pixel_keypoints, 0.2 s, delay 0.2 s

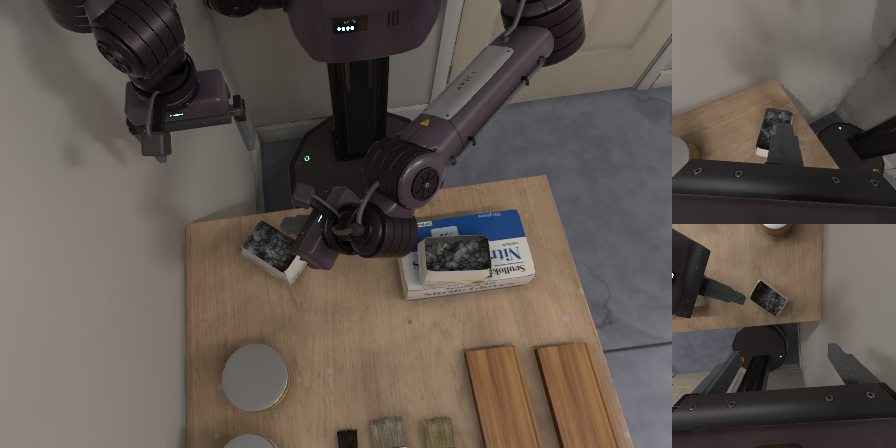R -177 -105 687, 7 39 92, -99 14 1, 110. L -70 2 790, -61 -3 79, 46 -83 32, 0. Camera 1766, -7 -39 -92

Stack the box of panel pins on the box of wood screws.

R338298500417373500322392499 L500514513464484520445532504
